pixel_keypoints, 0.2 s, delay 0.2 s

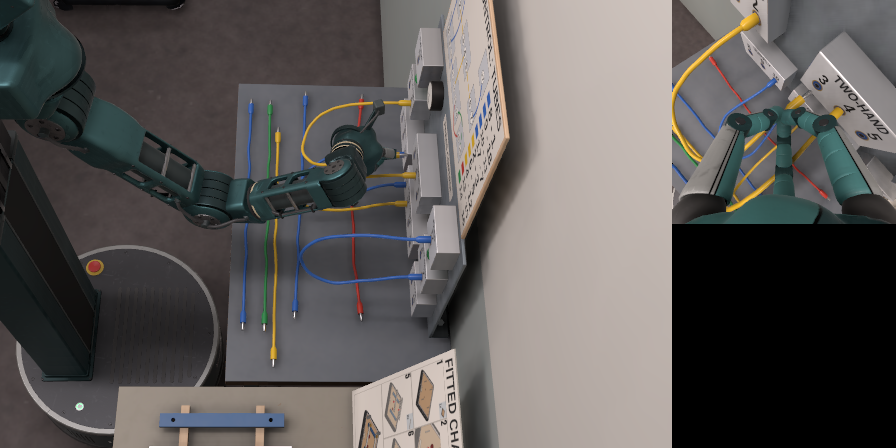R 87 -133 1650, 45 -1 89, 41 89 -20, 0, tips 0 -9 153, 2 1 149, -8 4 153. Base. Camera 2428, 6 -45 -89

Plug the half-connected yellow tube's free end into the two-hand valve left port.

R522392499541386501548407500t500518489i486492490m521488485 B500500500
